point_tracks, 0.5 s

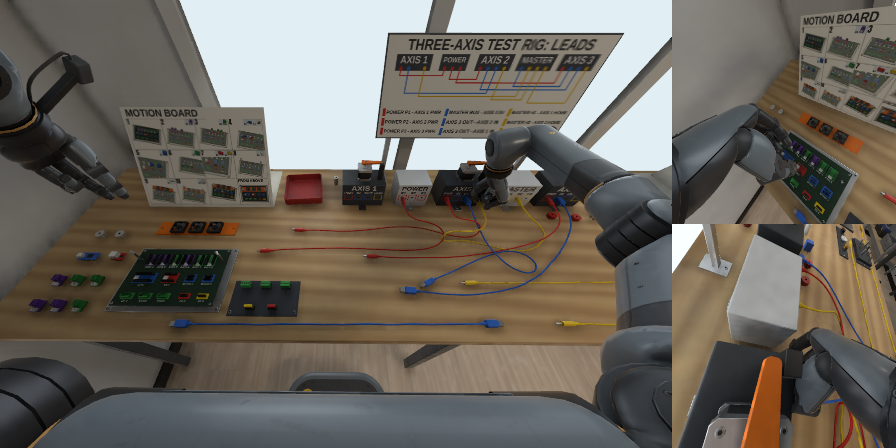R 455 -74 733, -31 42 85, 86 52 5, 0, tips 10 41 105, 25 55 109, 6 45 63, -14 43 56. L -398 -62 401, 25 62 75, 88 18 -44, 20, tips 16 -28 124, 25 -65 124, 6 -65 124, -13 -41 66. Base. Camera 559, 0 -63 -78
0: (509.7, 179.0, 0.631)
1: (471.6, 198.9, 0.733)
2: (476.6, 202.1, 0.734)
3: (0.010, 0.041, 0.105)
4: (0.025, 0.055, 0.109)
5: (0.006, 0.045, 0.063)
6: (-0.014, 0.043, 0.056)
10: (27.2, 125.2, 0.312)
11: (117.6, 189.6, 0.392)
12: (107.9, 187.1, 0.410)
13: (0.016, -0.028, 0.124)
14: (0.025, -0.065, 0.124)
15: (0.006, -0.065, 0.124)
16: (-0.013, -0.041, 0.066)
base: (0.000, 0.000, 0.000)

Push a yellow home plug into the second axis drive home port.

0: (507.9, 175.4, 0.635)
1: (470.0, 195.7, 0.736)
2: (475.1, 198.9, 0.738)
3: (0.020, 0.054, 0.097)
4: (0.024, 0.038, 0.096)
5: (0.006, 0.045, 0.064)
10: (29.6, 125.0, 0.315)
11: (118.6, 189.1, 0.395)
12: (109.0, 186.6, 0.413)
base: (0.000, 0.000, 0.001)
